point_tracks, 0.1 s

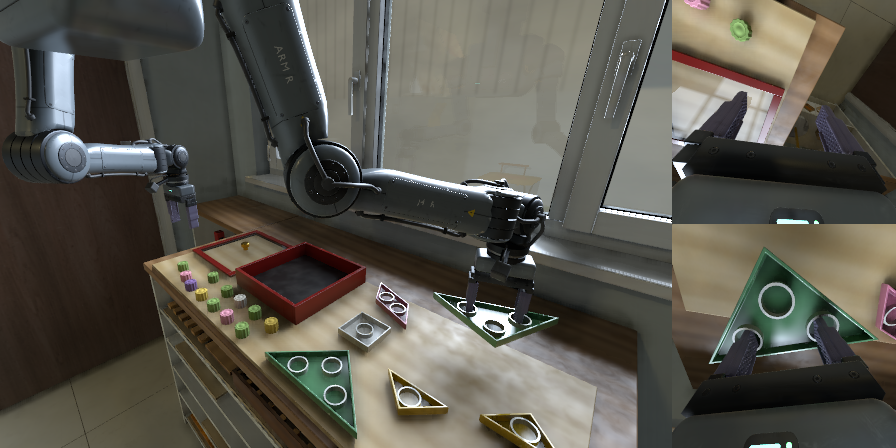R 314 174 603, 0 94 35, -92 -13 36, 77. L -498 -9 989, -1 94 35, -84 -19 51, 94. Base. Camera 1206, 1 -94 -35
0: (503.9, 256.1, 0.562)
1: (519.8, 316.0, 0.586)
2: (466.1, 304.6, 0.621)
10: (176.8, 184.1, 0.948)
11: (173.4, 216.9, 1.019)
12: (193.5, 223.5, 0.960)
base: (0.000, 0.000, 0.000)

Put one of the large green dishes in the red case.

0: (473.4, 249.5, 0.589)
1: (478.8, 303.9, 0.623)
2: (449.5, 299.3, 0.638)
10: (176.8, 184.1, 0.948)
11: (173.5, 216.9, 1.019)
12: (193.6, 223.5, 0.960)
